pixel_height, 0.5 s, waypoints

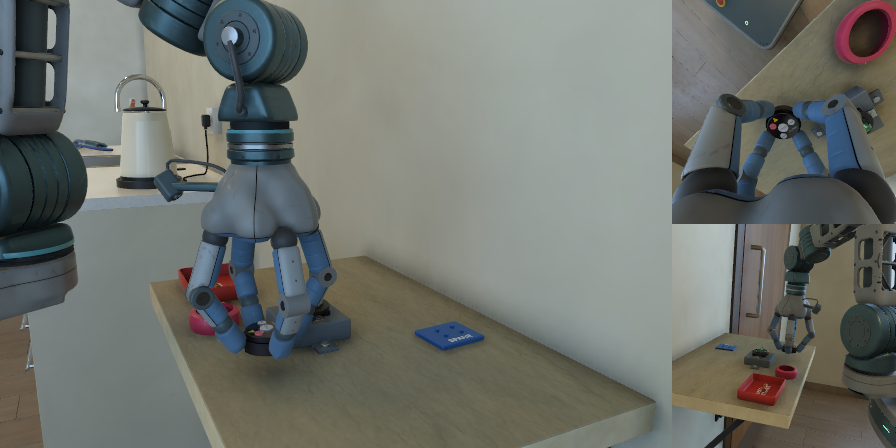R -66 206 495, 0 100 0, 86 0 50, 41, tips 0 -30 157, 29 0 157, 0 30 158, -31 0 158. Base. Camera 250, 0 21 98, 100 0 0

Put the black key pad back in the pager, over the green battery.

R300271075501503501485t500511496i485500494m500483493r516500494 B500500500
